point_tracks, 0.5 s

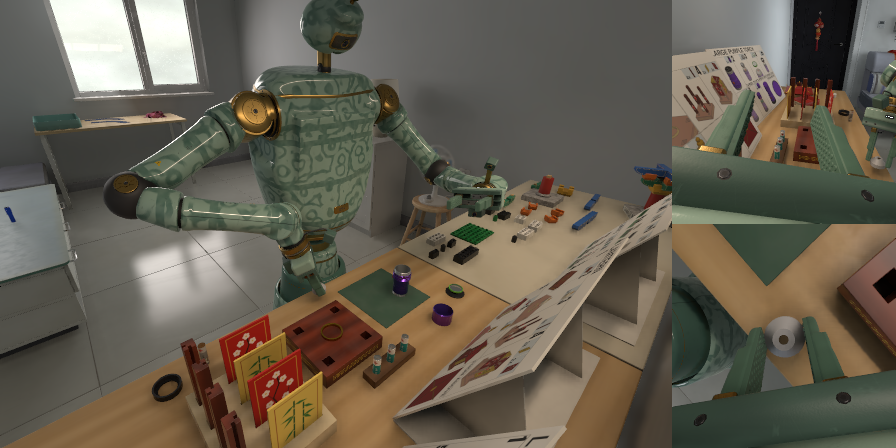R -43 154 798, 36 77 52, 20 48 -85, 34. L 289 -42 718, -63 23 -74, -77 -11 63, 52. Base. Camera 533, 1 -89 -45
0: (297.4, 249.4, 0.735)
1: (316.3, 277.6, 0.821)
2: (319.5, 291.4, 0.775)
10: (479.4, 195.7, 0.806)
11: (447.7, 203.2, 0.740)
12: (480.3, 205.5, 0.695)
base: (0.000, 0.000, 0.000)

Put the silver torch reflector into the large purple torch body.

0: (305.0, 237.0, 0.691)
1: (330.4, 256.5, 0.787)
2: (332.3, 271.1, 0.757)
10: (479.4, 195.7, 0.806)
11: (447.7, 203.3, 0.740)
12: (480.3, 205.5, 0.695)
